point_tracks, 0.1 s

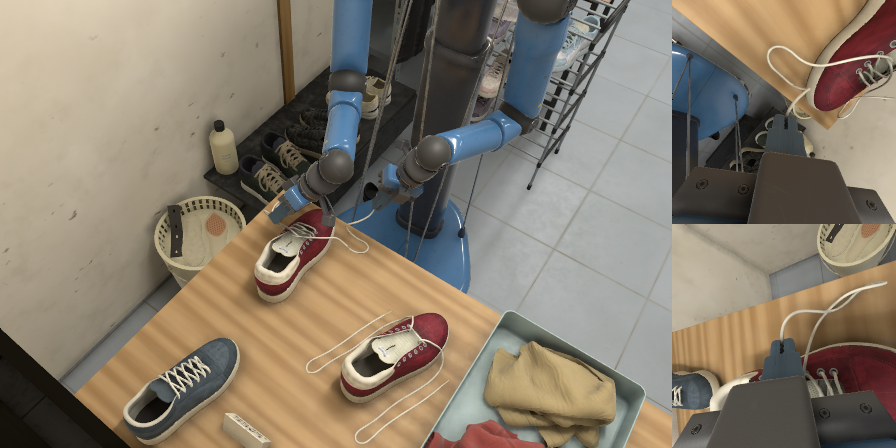R -143 -19 1396, -64 47 60, 49 -35 80, 3. L 104 -50 1423, -48 46 75, -88 -29 -38, 2. Base. Camera 2039, 2 -59 -81
0: (306.3, 189.8, 1.324)
1: (272.8, 216.8, 1.387)
2: (278.3, 213.6, 1.405)
10: (405.3, 176.9, 1.334)
11: (373.6, 201.0, 1.419)
12: (381.2, 203.7, 1.428)
base: (0.000, 0.000, 0.000)

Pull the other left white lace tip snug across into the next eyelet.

0: (311.5, 196.2, 1.323)
1: (274.3, 216.5, 1.388)
2: (279.1, 213.7, 1.403)
10: (405.3, 176.8, 1.334)
11: (373.9, 201.0, 1.420)
12: (380.8, 203.5, 1.427)
